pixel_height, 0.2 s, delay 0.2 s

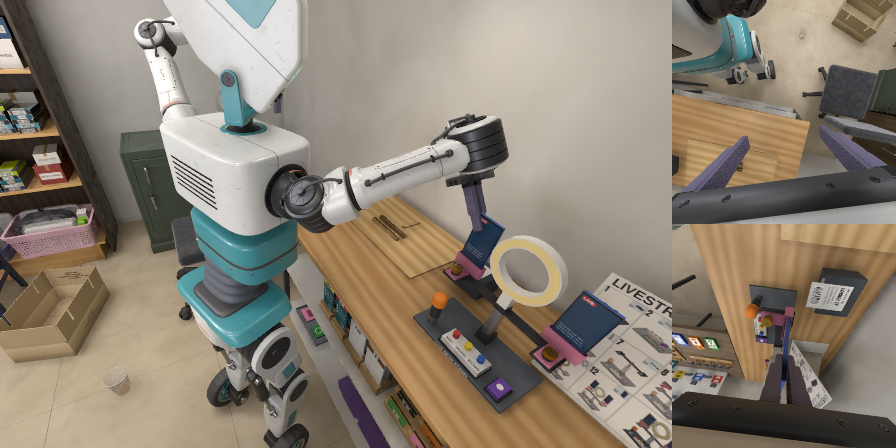R 408 423 653, 26 81 -53, 89 1 46, 8. L -229 248 1065, 0 100 0, -75 0 66, 128. Base. Camera 720, 3 56 83, 100 -6 0

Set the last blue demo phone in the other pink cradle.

R477227288500500500492 L263104472 B500500500
